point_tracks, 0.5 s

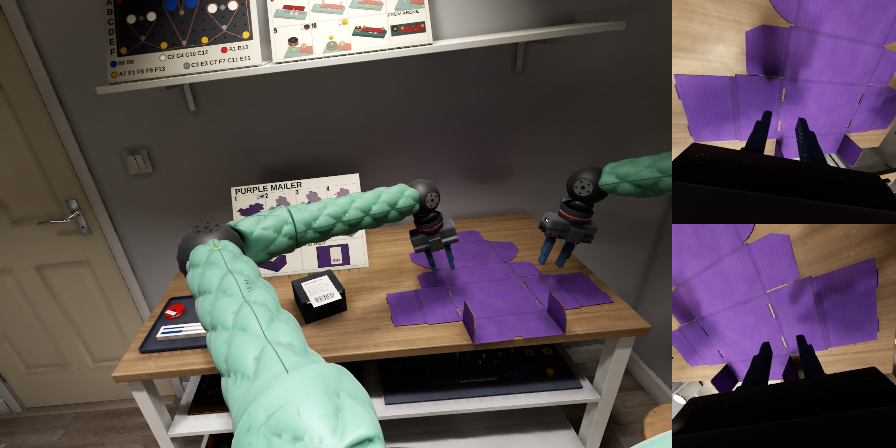R 549 93 954, -14 88 46, 99 16 0, 35. L 282 111 987, 37 84 40, 93 -29 -23, 35. Base. Camera 675, -11 -88 -45
0: (570.9, 217.9, 0.899)
1: (539.8, 257.7, 0.954)
2: (561.1, 261.2, 0.954)
10: (429.8, 227.1, 0.939)
11: (452.2, 262.3, 0.980)
12: (431.7, 267.9, 0.993)
base: (0.000, 0.000, 0.000)

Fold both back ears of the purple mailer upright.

0: (555.3, 220.8, 0.997)
1: (534.7, 258.7, 1.054)
2: (555.0, 259.2, 1.049)
10: (422.6, 229.0, 1.038)
11: (436.3, 263.5, 1.087)
12: (417.3, 265.9, 1.096)
